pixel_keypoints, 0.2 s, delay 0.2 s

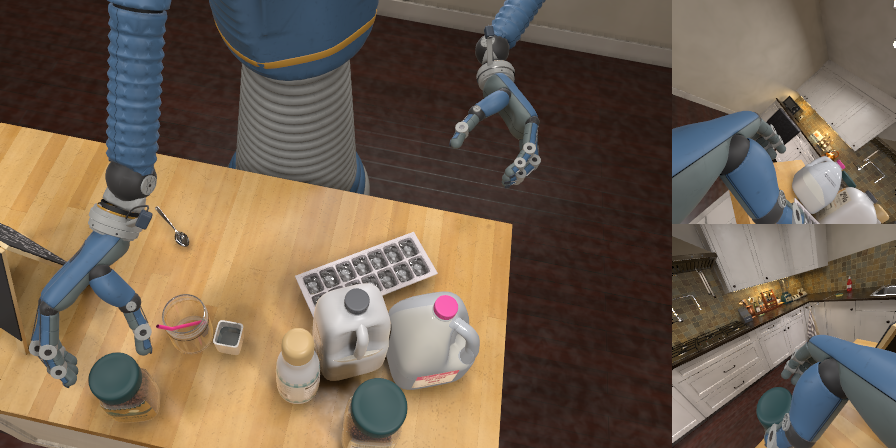R -398 229 1054, 25 92 29, -92 32 -24, 101, tips 26 11 198, 37 139 200, 7 139 200, -22 140 194. L 334 -154 1367, -59 75 -28, -80 -53 27, 112, tips 27 -6 198, 37 -144 200, 7 -144 200, -22 -145 194. Camera 1246, 5 -51 -86

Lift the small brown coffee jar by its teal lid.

R253631510311703509242742509t500500500i500500499m500500500r500499500 L674339500621372501675418499t500500500i500500501m500501500r500499500
